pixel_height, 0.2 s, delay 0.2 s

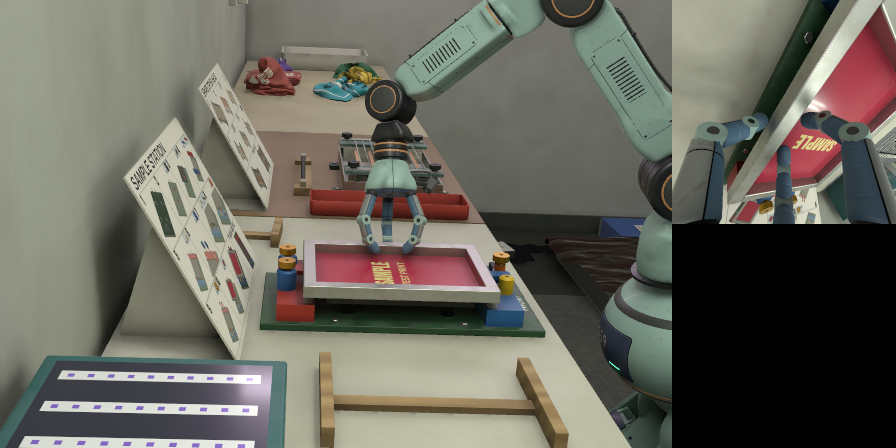R 115 488 1437, 3 92 -40, 3 -40 -92, 44, tips 0 -29 146, 26 15 146, -26 15 147. Base. Camera 561, 1 30 95, 100 -5 0

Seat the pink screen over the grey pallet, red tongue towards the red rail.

R389240082500500500498t500500500i499500500m501500500 B500500500
